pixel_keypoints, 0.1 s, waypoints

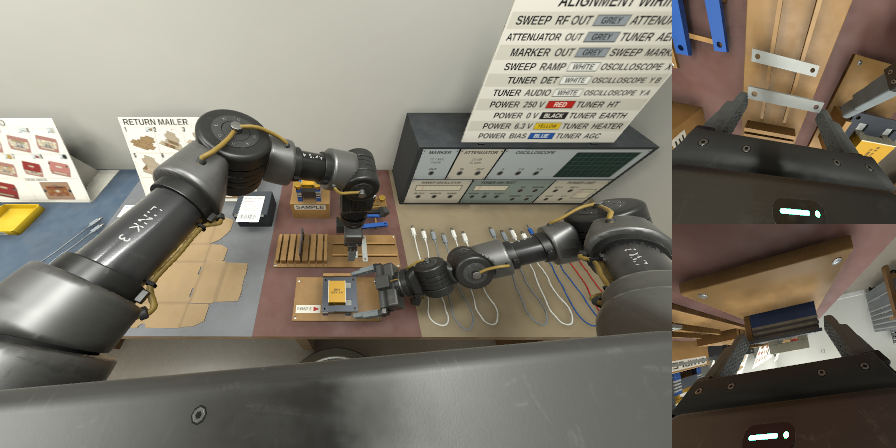R 60 194 624, -82 33 47, 0 81 -58, 105. L 45 58 697, 0 58 81, 0 81 -58, 95. Base. Head -4 54. Camera 670, 0 -59 -81

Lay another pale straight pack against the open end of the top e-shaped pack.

R561590499519571499522638498 L510491458509550466508506461 B500500500 E498499
